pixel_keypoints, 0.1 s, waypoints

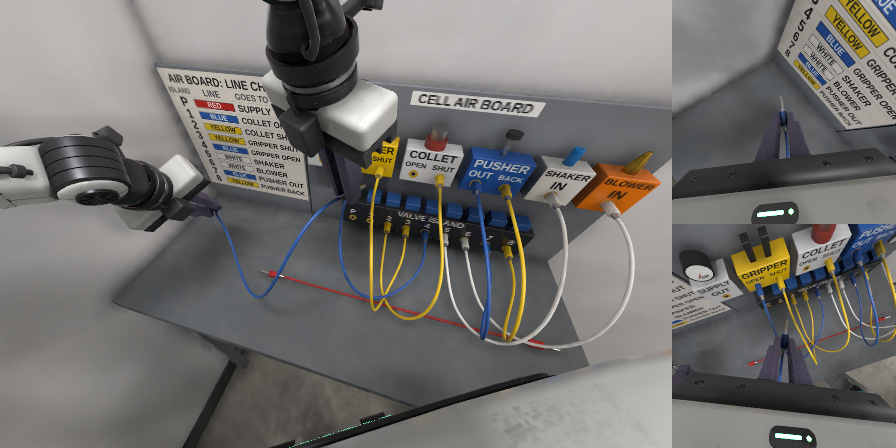R 16 -51 345, 18 42 89, 73 55 -41, 13. L -280 -35 514, -1 9 100, 73 -68 7, 13. Base. Head -13 47. Camera 484, 0 -68 -73

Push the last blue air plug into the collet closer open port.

R509345510515437499524447515 L350468513395475505388484512 B500500500 E500498
